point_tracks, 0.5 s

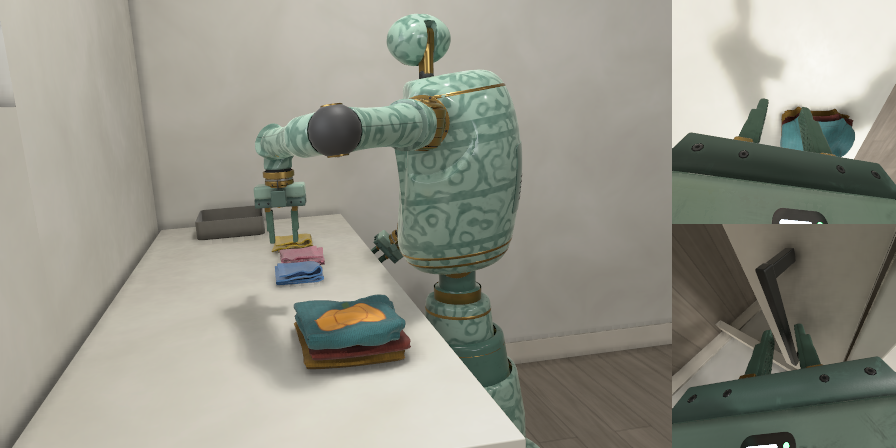R 118 134 2049, -71 58 40, -69 -68 -25, 28. L -118 30 1300, 6 97 21, 100 -6 -2, 41. Base. Camera 1282, -6 -97 -22
0: (393.4, 241.7, 2.002)
1: (372.5, 265.2, 2.055)
2: (363.4, 256.2, 2.043)
10: (278.5, 183.6, 1.274)
11: (296.4, 235.3, 1.299)
12: (269.5, 236.9, 1.301)
base: (0.000, 0.000, 0.000)

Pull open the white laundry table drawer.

0: (392.8, 242.1, 2.003)
1: (371.2, 264.9, 2.055)
2: (363.7, 257.5, 2.045)
10: (278.5, 183.7, 1.274)
11: (296.4, 235.4, 1.299)
12: (269.4, 237.0, 1.301)
